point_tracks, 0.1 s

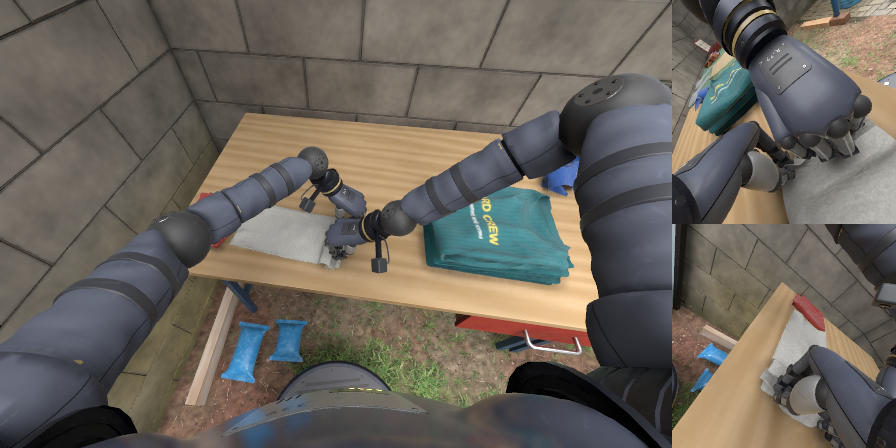R 5 82 675, -8 55 83, -97 -25 7, 0, tips 14 38 125, 21 49 125, 4 49 126, -12 47 122, -28 49 109. L 35 6 729, -5 56 83, -97 -23 10, 0, tips 15 -37 125, 20 -51 126, 7 -50 127, -12 -47 122, -27 -49 109. Base. Head -5 55. Camera 1417, 0 -57 -82
0: (341.7, 230.0, 0.576)
1: (340.6, 255.2, 0.674)
2: (333.2, 253.3, 0.676)
3: (0.014, 0.038, 0.125)
4: (0.021, 0.049, 0.125)
5: (0.004, 0.049, 0.126)
6: (-0.012, 0.047, 0.122)
7: (-0.028, 0.049, 0.109)
10: (351.4, 198.0, 0.630)
11: (343.8, 224.2, 0.730)
12: (350.7, 225.9, 0.728)
13: (0.015, -0.037, 0.125)
14: (0.020, -0.051, 0.126)
15: (0.007, -0.050, 0.127)
16: (-0.012, -0.047, 0.122)
17: (-0.027, -0.049, 0.109)
base: (0.000, 0.000, 0.000)
head: (-0.088, 0.960)

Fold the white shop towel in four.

0: (341.7, 230.3, 0.578)
1: (340.7, 255.6, 0.676)
2: (333.4, 253.6, 0.678)
3: (0.019, 0.071, 0.109)
4: (0.019, 0.033, 0.117)
5: (0.005, 0.038, 0.120)
10: (351.1, 198.4, 0.633)
11: (343.5, 224.5, 0.733)
12: (350.3, 226.2, 0.731)
13: (0.019, -0.074, 0.107)
14: (0.019, -0.031, 0.117)
15: (0.005, -0.037, 0.120)
17: (-0.028, -0.049, 0.109)
base: (0.000, 0.000, -0.001)
head: (-0.085, 0.960)
